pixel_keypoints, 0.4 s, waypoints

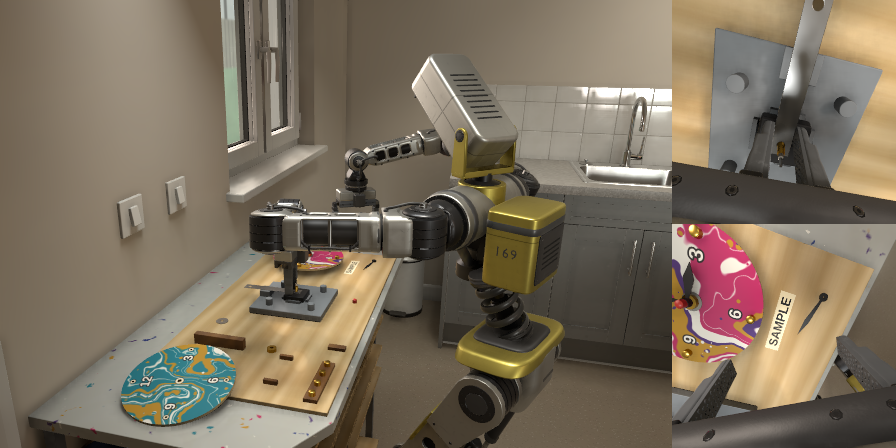R 58 12 1660, -1 96 30, 96 -7 26, 110. L -119 166 1443, -1 95 30, 26 -29 92, 22. Base. Camera 651, 1 -95 -30

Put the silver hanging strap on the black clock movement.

R519447500 L454529501458588504451599497 B500500500
